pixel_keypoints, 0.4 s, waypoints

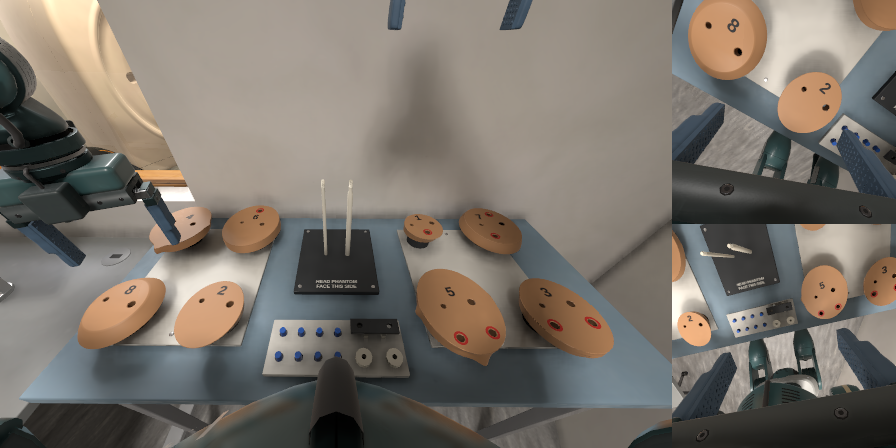R 110 -194 206, 0 77 63, 100 1 -1, 98. L -300 30 319, 0 76 65, 94 -22 25, 110. Base. Head 0 40. Camera 459, 0 -76 -64

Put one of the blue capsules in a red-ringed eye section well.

R612116803550339684606342677 L261480643344559588281581629 B500500500
